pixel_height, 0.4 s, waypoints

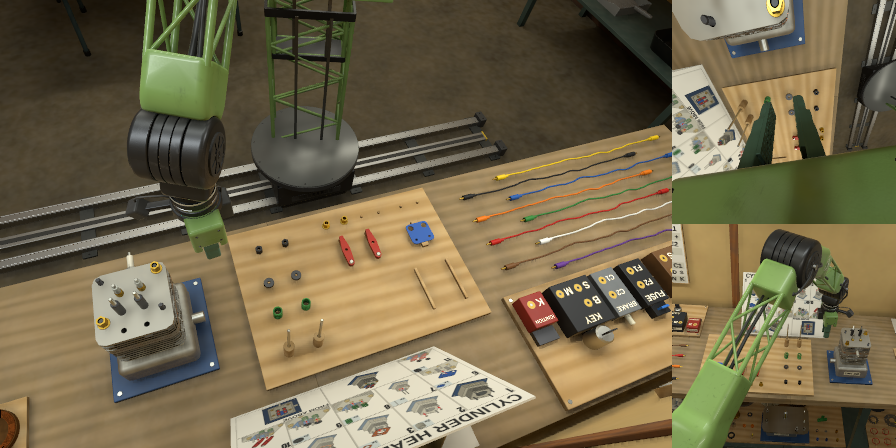R -151 637 341, 0 100 -1, -41 0 91, 24. Base. Camera 864, 8 85 53, 100 -9 0

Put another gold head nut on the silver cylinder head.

R257234180501452500500 B500500500
